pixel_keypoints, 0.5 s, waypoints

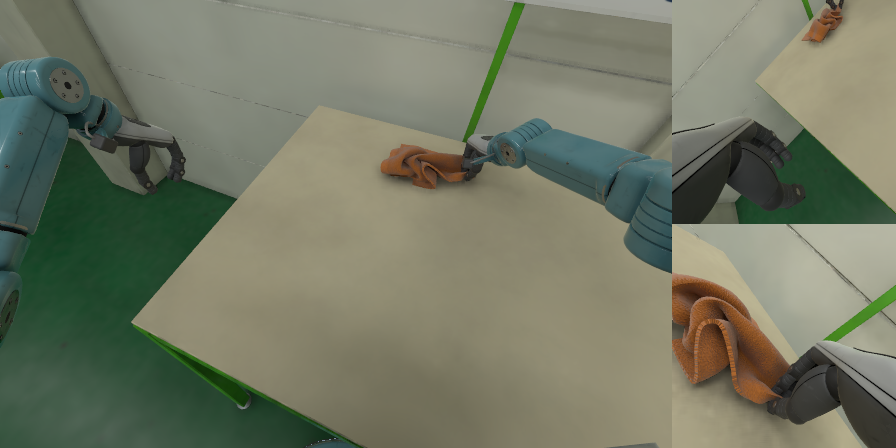R 319 -127 785, 1 52 85, 2 -85 52, 2, tips 15 34 125, 21 51 126, 4 52 126. L -325 -81 609, -9 74 66, -48 55 -68, 34, tips 15 -22 125, 21 -71 126, 4 -72 125. Base. Head -5 52. Camera 555, 0 -62 -79

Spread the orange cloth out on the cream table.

R668359453648428451646421448t502520493i499488495m500494498 L310344502315445498342424504t499501500i500500500m500499500 B500500500 E501500
